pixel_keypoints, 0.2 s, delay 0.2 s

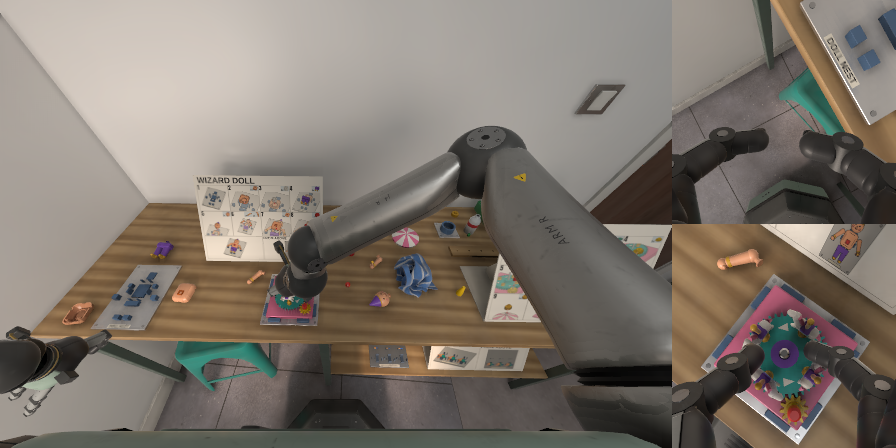R -134 156 624, -34 25 91, 77 -47 42, 29, tips 0 -24 145, 23 98 133, 0 23 146, -23 99 133. L -596 317 532, -36 43 83, 58 -59 56, 20, tips 0 20 129, 23 -103 129, 0 -18 130, -23 -103 129. Base. Head 0 46. Camera 676, 0 -69 -72

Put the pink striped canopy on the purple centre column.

R462550467442568464467545483t500484500i500506494m500516500r500503497 L216703500262684504238711496t500501500i500500501m500500500r500500500 B500500500
